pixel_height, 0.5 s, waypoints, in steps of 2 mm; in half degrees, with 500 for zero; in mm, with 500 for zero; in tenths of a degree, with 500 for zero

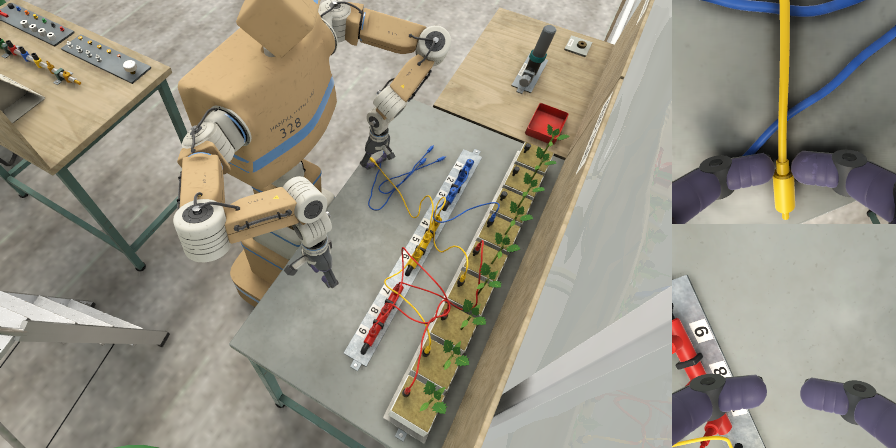R -38 1044 486, 6 100 -4, -62 7 78, 18, tips 0 -18 130, 0 17 130. L 136 1235 996, 0 100 0, -84 0 -55, 9, tips 0 12 130, 0 -13 130. Base. Camera 2083, 0 85 52, 100 0 0

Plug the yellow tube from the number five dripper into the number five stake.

R320275520500500500501t500500500i500500500 L374164424500500500491t500483489i500526483 B500500500
